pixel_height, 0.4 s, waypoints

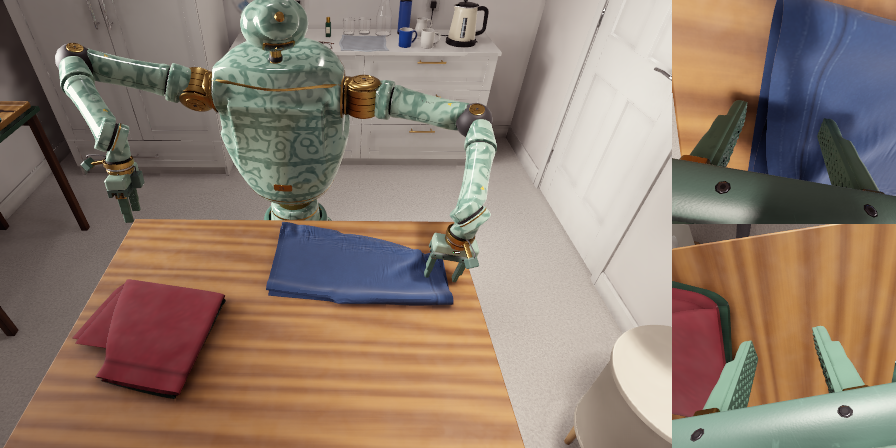R -540 713 898, -2 99 -14, -10 14 99, 51. L 281 838 792, -16 99 1, -98 -16 7, 65. Base. Camera 866, 0 64 77, 100 0 0

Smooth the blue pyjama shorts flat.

R131211154 L440277015 B500500500
